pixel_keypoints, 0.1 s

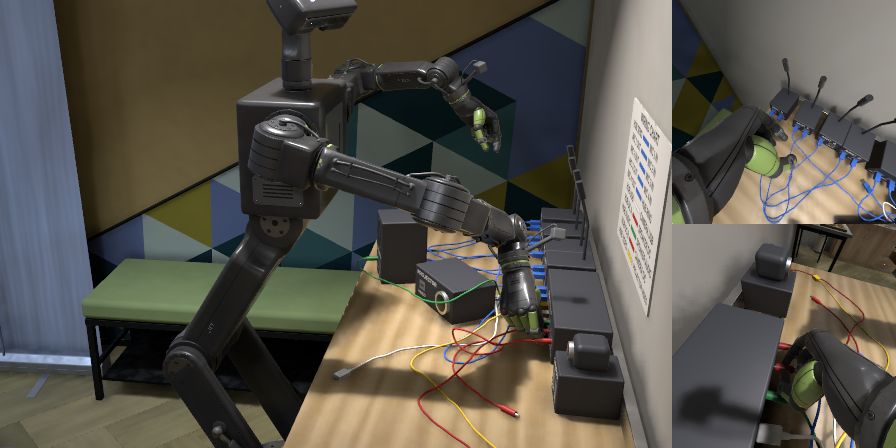R 420 225 1580, 42 87 25, -34 41 -85, 0, tips 14 37 106, 18 57 108, 6 45 62, -10 43 56, -22 42 51. L 392 -195 1964, 19 96 -20, -75 1 -66, 13, tips 15 -27 124, 15 -67 125, 7 -43 74, -10 -40 66, -21 -39 60. Base. Camera 794, 0 -94 -35

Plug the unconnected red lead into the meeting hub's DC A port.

R686589497708660496706668496t508530474i508469470m500499500r500500500l501499500 L642318500650383501656384499t500501500i500500500m500500500l500500500 B500500500
